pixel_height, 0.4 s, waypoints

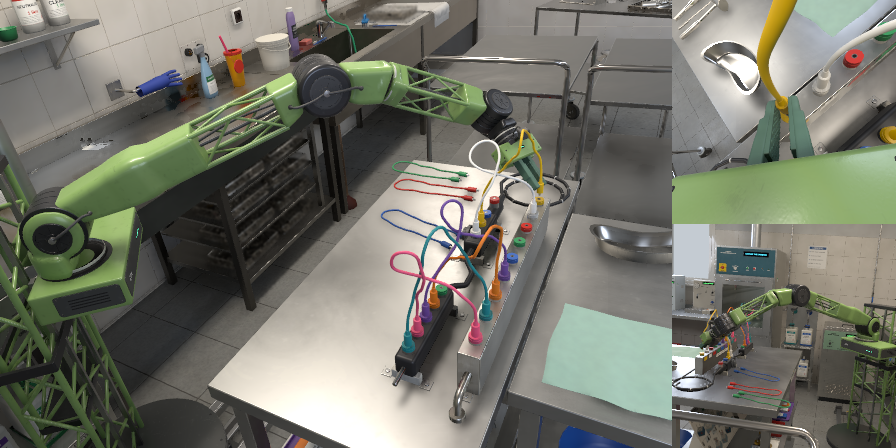R 434 682 1153, 39 64 -67, -87 0 -50, 12. Base. Camera 829, -6 53 85, 99 12 0

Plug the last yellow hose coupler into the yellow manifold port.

R540194129500500500488
